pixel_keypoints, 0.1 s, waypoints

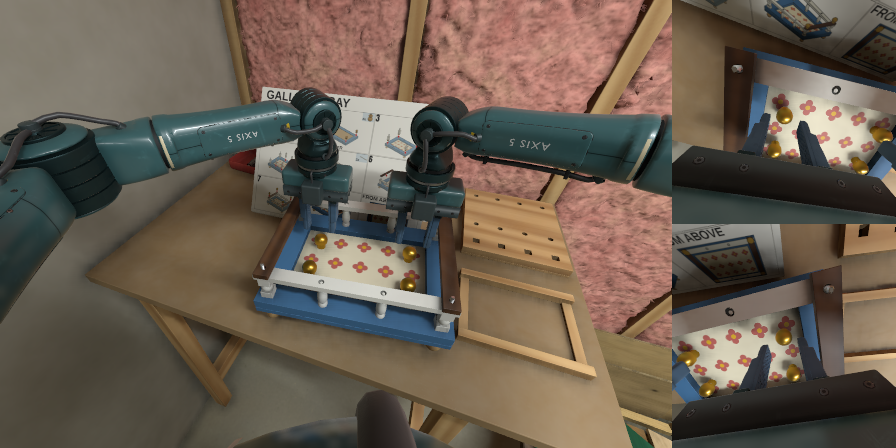R 139 25 532, 0 75 66, 97 14 -17, 38. L -31 -1 563, 0 75 66, 98 14 -16, 38. Base. Head 7 41. Camera 482, 0 -75 -66

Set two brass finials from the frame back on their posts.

R589436500560516501592524501 L481416499498501500469495499 B500500500 E505500
